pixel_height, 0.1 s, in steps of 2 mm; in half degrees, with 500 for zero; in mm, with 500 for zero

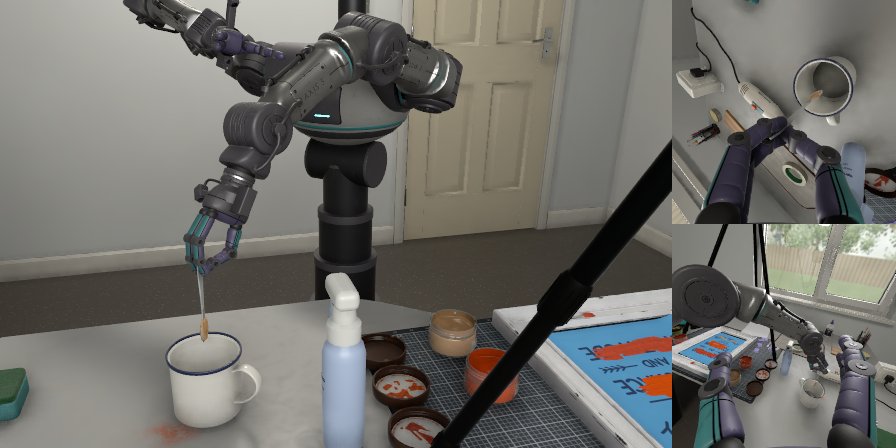R -124 69 888, 50 7 -86, -83 -24 -50, 83, tips 0 -50 96, 8 49 97, -8 49 97. L -148 283 608, -34 82 -46, 68 55 49, 0, tips 0 2 95, 8 -3 96, -8 -1 95. Camera 1219, 0 36 93, 100 0 0

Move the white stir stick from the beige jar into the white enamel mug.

R248048575 L203266468t500492496i500507497m500504498
